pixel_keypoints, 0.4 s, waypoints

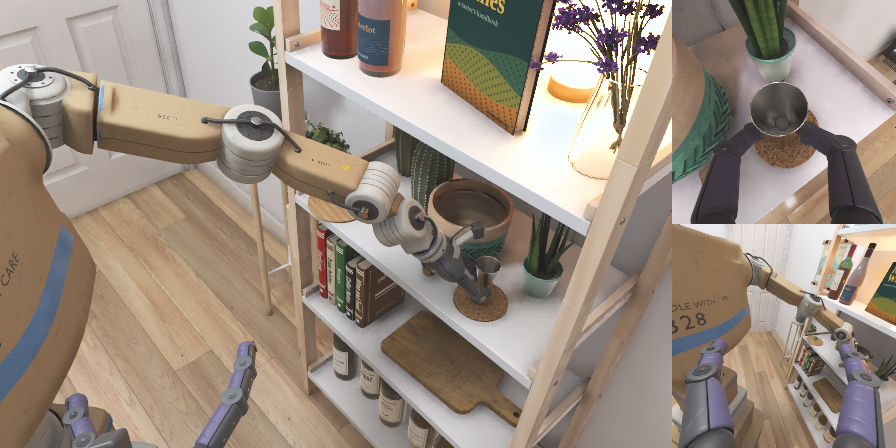R -146 134 496, -22 -51 83, 96 -28 8, 126, tips 0 -74 146, 0 74 147. L 263 109 1057, 69 47 55, 14 66 -74, 14, tips 0 14 146, 0 -17 146. Camera 826, -1 -75 -66

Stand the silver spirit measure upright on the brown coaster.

R324893501 L605546501649605495640573507t500510500i500492500
